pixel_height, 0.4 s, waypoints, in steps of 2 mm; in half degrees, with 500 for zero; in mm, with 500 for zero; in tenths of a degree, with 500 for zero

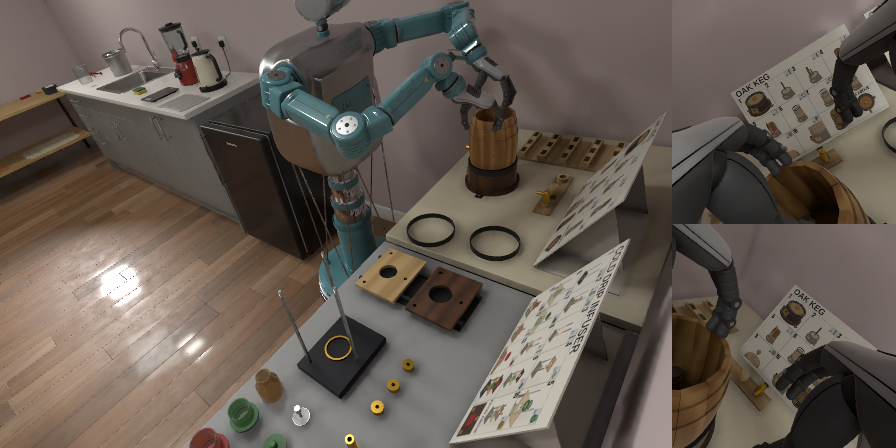R 307 537 1056, 9 98 19, 90 0 -44, 60, tips 15 9 124, 24 84 125, 6 84 126. L 367 527 1161, -12 98 -17, -81 0 58, 60, tips 15 -9 124, 24 -84 125, 6 -84 125. Base. Camera 1575, -13 60 79, 98 21 0

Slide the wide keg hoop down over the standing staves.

R448151514500500501499t500500500i500500500m500500500 L459126518500501500499t500500500i500500500m500500500 B500500500
